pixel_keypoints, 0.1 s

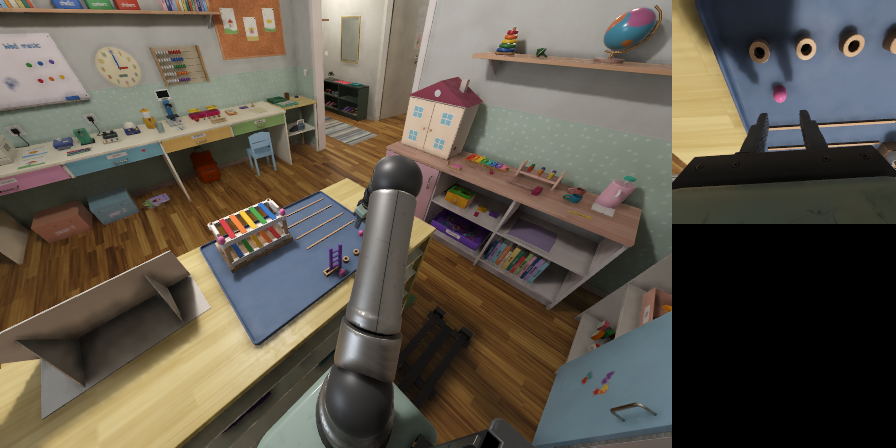R 109 -4 981, -19 58 79, -74 45 -51, 40. Base. Camera 733, 0 -74 -67

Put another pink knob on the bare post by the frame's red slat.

R533476515530497513520506514
